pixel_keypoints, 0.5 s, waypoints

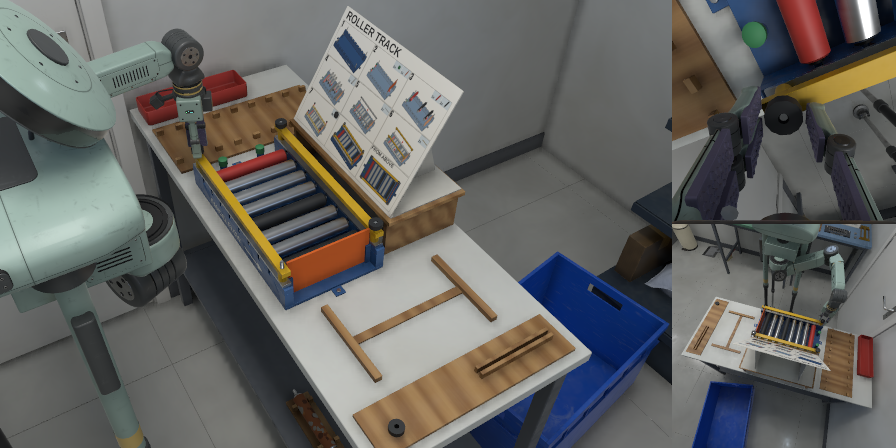R -323 -183 1571, -2 72 69, 13 69 -72, 35. Base. Camera 1076, 1 -73 -68

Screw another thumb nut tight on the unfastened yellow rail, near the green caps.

R354316500367374496355388504 B500500500
